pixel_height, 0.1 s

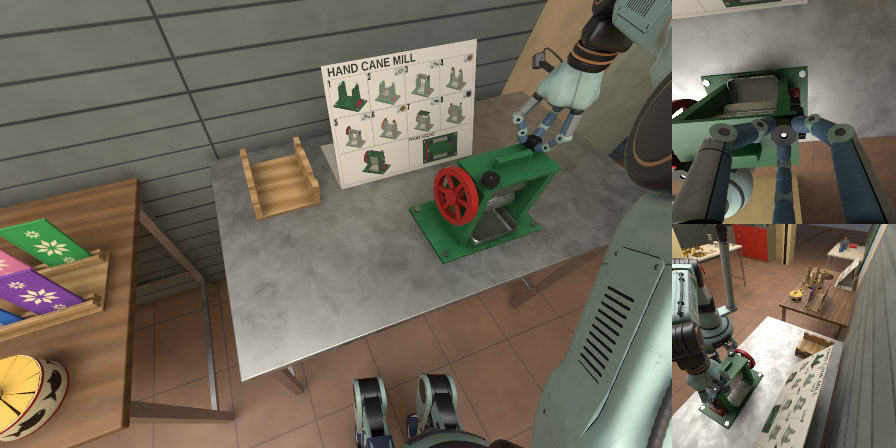R 409 382 482, 0 100 0, 96 0 -27, 23, tips 0 -19 146, 16 9 145, -19 11 146. Base. Camera 593, 0 82 57, 100 0 0

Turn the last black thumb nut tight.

R534138211500533500485t500524486i468490479m528478479 B500500500
